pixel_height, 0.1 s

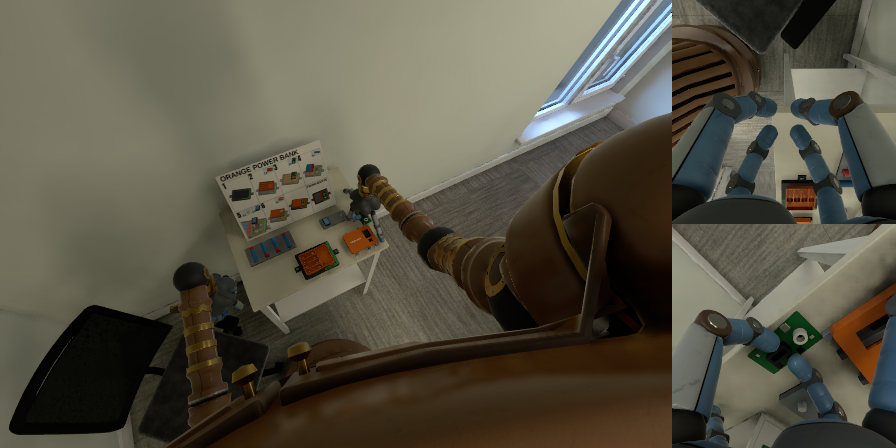R 118 1083 641, 0 100 0, -86 0 -52, 21, tips 0 -20 163, 144 0 159, 0 20 162, -146 0 157. L -366 978 230, 0 100 0, -95 0 31, 30, tips 0 25 178, 25 0 179, 0 -25 179, -24 0 179. Base. Camera 1087, 0 87 49, 100 0 0

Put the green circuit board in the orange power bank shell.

R362215003500500500497t500503500i502500498m500498500r499500499 L227303109500500500501t500500500i500500500m500500500r500500500 B500500500
